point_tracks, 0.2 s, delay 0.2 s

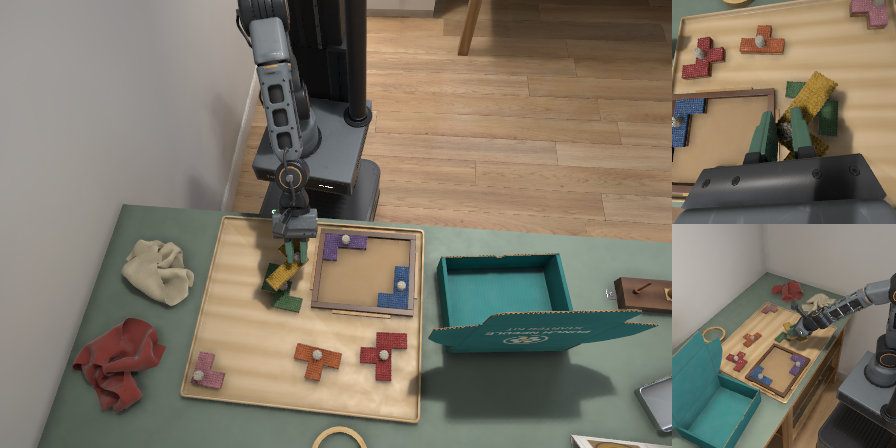R -89 72 1019, 3 95 30, -100 2 3, 19. Base. Camera 1066, -6 -43 -90
0: (293.5, 203.8, 0.983)
1: (304.8, 254.2, 1.018)
2: (287.8, 254.5, 1.019)
base: (0.000, 0.000, 0.000)

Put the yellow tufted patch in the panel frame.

0: (331.5, 206.6, 0.973)
1: (327.9, 257.3, 1.011)
2: (319.4, 255.1, 1.015)
